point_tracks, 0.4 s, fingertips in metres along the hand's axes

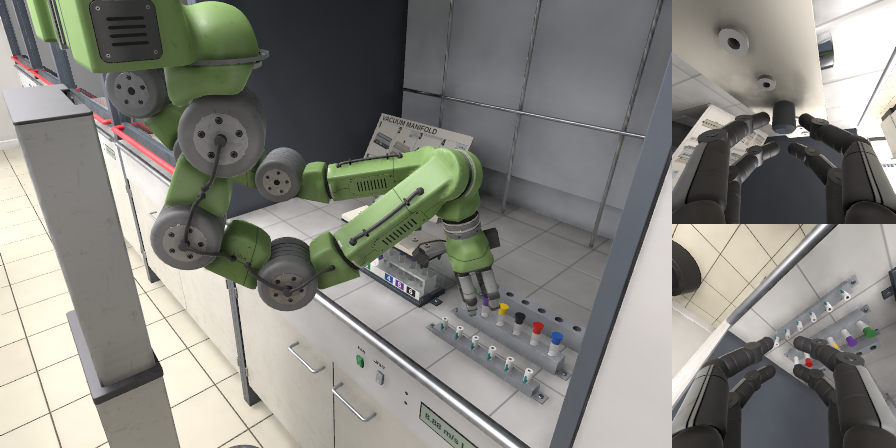R 256 136 819, 31 85 43, 0 -45 89, 21, tips 19 -19 146, 18 19 147, -18 18 146, -18 -18 146. L 140 -24 1172, -19 35 92, -96 13 -25, 31, tips 18 24 147, 18 -24 147, -18 -13 143, -18 13 143. Base. Camera 695, -1 -89 -46
0: (465.3, 243.7, 0.768)
1: (481.3, 306.2, 0.801)
2: (474.9, 292.3, 0.838)
3 thumb: (0.019, -0.019, 0.146)
4 index: (0.018, 0.019, 0.147)
5 middle: (-0.018, 0.018, 0.146)
6 ring: (-0.018, -0.018, 0.146)
10: (405.1, 194.2, 1.062)
11: (380.4, 214.7, 1.165)
12: (399.0, 212.3, 1.178)
13 thumb: (0.018, 0.024, 0.147)
14 index: (0.018, -0.024, 0.147)
15 middle: (-0.018, -0.013, 0.143)
16 ring: (-0.018, 0.013, 0.143)
base: (0.000, 0.000, 0.000)

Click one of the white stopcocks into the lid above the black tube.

0: (453.7, 246.9, 0.860)
1: (467.3, 301.5, 0.898)
2: (459.7, 289.5, 0.934)
4 index: (0.018, 0.018, 0.146)
5 middle: (-0.018, 0.019, 0.146)
10: (399.8, 168.1, 1.047)
11: (375.1, 191.7, 1.150)
12: (396.1, 189.6, 1.163)
13 thumb: (0.018, 0.026, 0.147)
14 index: (0.018, -0.026, 0.147)
15 middle: (-0.018, -0.026, 0.147)
16 ring: (-0.018, 0.026, 0.147)
